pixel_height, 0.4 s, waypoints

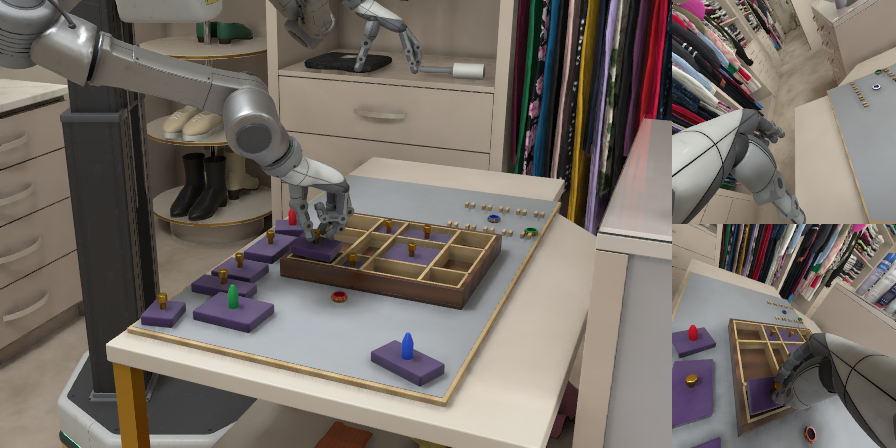R -31 476 1229, -1 99 14, 90 -5 43, 11, tips 17 39 136, 25 63 134, 7 69 136, -11 43 71. L 109 321 1820, 0 100 0, -100 0 0, 104, tips 9 10 133, 25 -112 135, 6 -113 135, -11 -113 131. Base. Camera 563, 0 35 94, 100 0 0

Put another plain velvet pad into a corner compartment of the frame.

R316233082496499499489t502508498i499493497m500500500r500500500 L385066242500500500500 B500500500
